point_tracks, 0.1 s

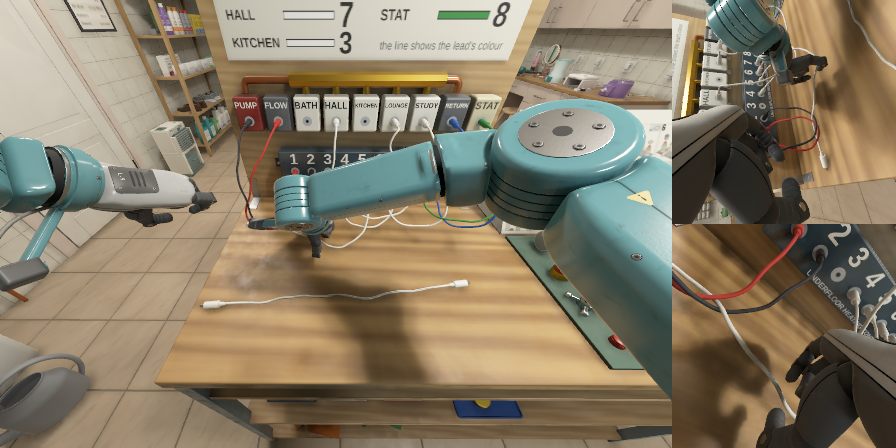R -31 47 533, 7 75 66, 25 -65 72, 21, tips 16 22 106, 17 72 107, 6 43 74. L -257 -16 375, -31 27 91, -85 35 -39, 12, tips 18 -28 106, 17 -66 107, 6 -43 74. Base. Head 0 41. Camera 412, 0 -75 -66
0: (315.8, 202.1, 0.454)
1: (319.5, 249.2, 0.519)
2: (324.5, 237.0, 0.548)
3: (0.016, 0.022, 0.106)
4: (0.017, 0.072, 0.107)
5: (0.006, 0.043, 0.074)
10: (149.3, 182.4, 0.265)
11: (170.6, 216.8, 0.368)
12: (192.1, 210.4, 0.381)
13: (0.018, -0.028, 0.106)
14: (0.017, -0.066, 0.107)
15: (0.006, -0.043, 0.074)
base: (0.000, 0.000, 0.000)
head: (0.001, 0.722)

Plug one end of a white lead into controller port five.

0: (316.2, 208.0, 0.464)
1: (320.1, 252.5, 0.531)
2: (324.3, 241.9, 0.556)
3: (0.017, 0.027, 0.106)
4: (0.017, 0.068, 0.107)
10: (149.1, 182.2, 0.265)
11: (170.4, 216.6, 0.368)
12: (191.9, 210.3, 0.381)
13: (0.017, -0.027, 0.107)
15: (0.006, -0.044, 0.074)
